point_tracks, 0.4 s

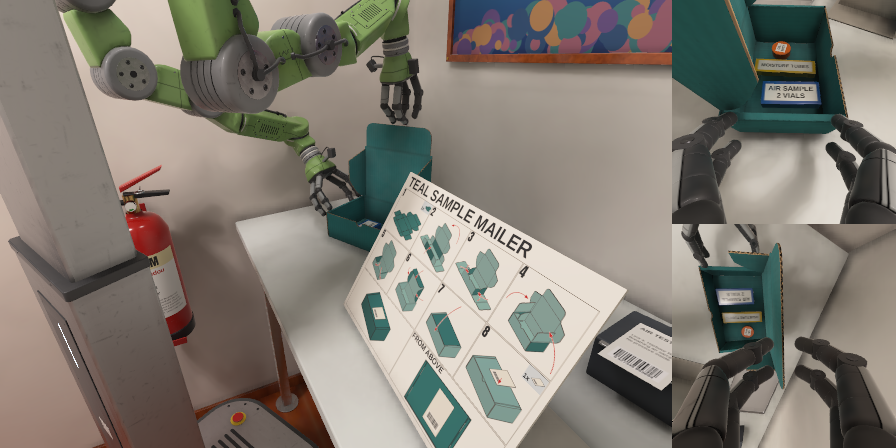R 170 -272 971, 21 82 54, 66 -52 54, 23, tips 18 -19 147, 18 20 146, -18 20 146, -18 -20 146. L 12 -64 1125, 53 84 -11, -69 35 -63, 105, tips 19 60 146, 18 -60 147, -18 -60 147, -18 60 147. Base. Camera 490, -7 -91 -42
0: (396.9, 65.3, 0.907)
1: (397.8, 118.0, 0.960)
2: (407.4, 111.7, 0.983)
3: (0.018, -0.019, 0.147)
4: (0.018, 0.020, 0.146)
5: (-0.018, 0.020, 0.146)
6: (-0.018, -0.020, 0.146)
10: (317.7, 166.9, 1.138)
11: (324.0, 208.0, 1.085)
12: (353.4, 194.5, 1.164)
13: (0.019, 0.060, 0.146)
14: (0.018, -0.060, 0.147)
15: (-0.018, -0.060, 0.147)
16: (-0.018, 0.060, 0.147)
base: (0.000, 0.000, 0.000)

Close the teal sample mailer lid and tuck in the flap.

0: (398.4, 80.6, 0.922)
1: (400.4, 130.6, 0.979)
2: (407.1, 125.9, 0.995)
3: (0.018, -0.011, 0.147)
4: (0.018, 0.014, 0.146)
5: (-0.018, 0.014, 0.146)
6: (-0.018, -0.014, 0.146)
10: (317.6, 171.0, 1.138)
11: (324.8, 211.8, 1.092)
12: (351.0, 200.0, 1.161)
13: (0.016, 0.056, 0.147)
14: (0.018, -0.053, 0.149)
